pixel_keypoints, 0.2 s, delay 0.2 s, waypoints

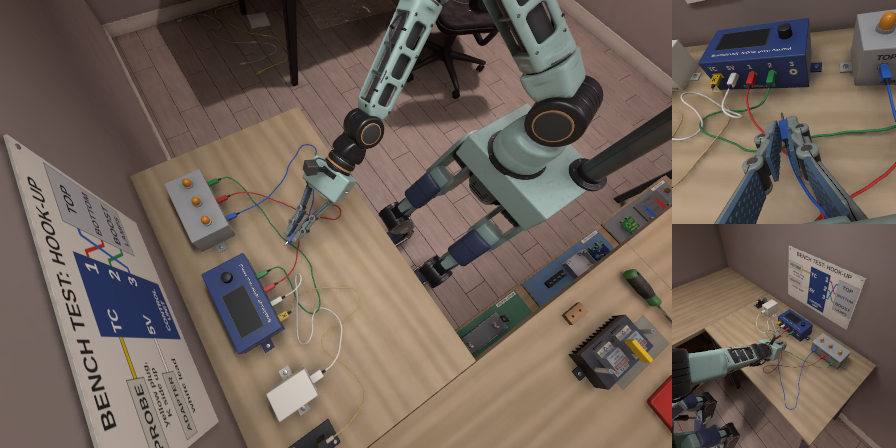R -97 18 710, -55 77 34, -76 -62 19, 10. Camera 744, 7 -37 -93

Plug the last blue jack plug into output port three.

R479479471447533482443522481
